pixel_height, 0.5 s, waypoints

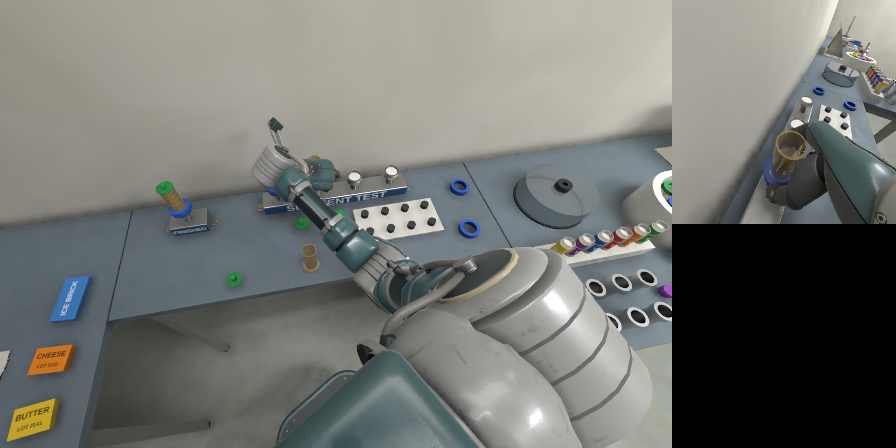R -52 614 538, -11 91 41, 97 2 23, 46, tips 15 12 125, 24 72 125, 7 74 125, -10 40 59, -21 41 54. Base. Head -38 58. Camera 709, 0 85 53, 100 0 0

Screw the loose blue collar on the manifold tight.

R316177096500544500485t501518497i499493499m500492498r499502497l500501498 B500500500
